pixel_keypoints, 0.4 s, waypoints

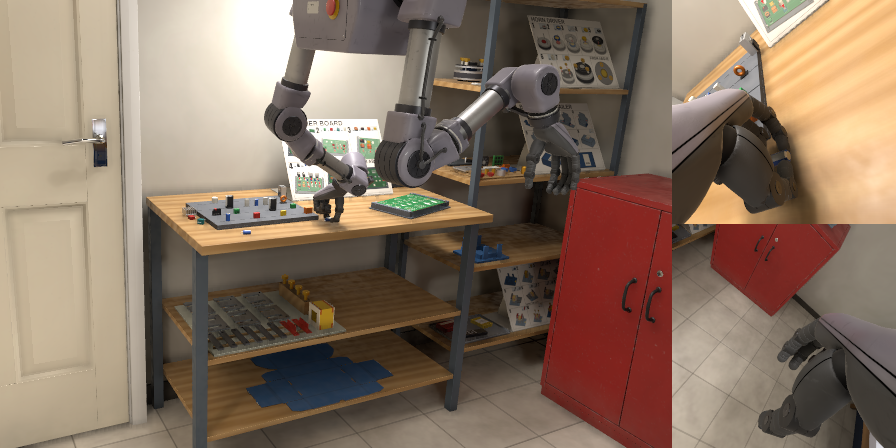R 440 -83 1419, -21 97 12, 84 11 54, 60, tips 15 9 125, 24 84 126, 5 84 125, -14 85 122, -36 84 110. L -22 -6 2087, -9 97 24, 65 24 -72, 2, tips 15 -34 109, 22 -57 110, 5 -44 66, -12 -41 59, -27 -39 54. Base. Camera 564, 6 -96 -27

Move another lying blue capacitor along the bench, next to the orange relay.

R717358500690437499716445502t500500500i500500500m500499500r500501500l500500500 L496442501493498503491496499t500498499i500503498m500500500r500500500l500500501 B500500500
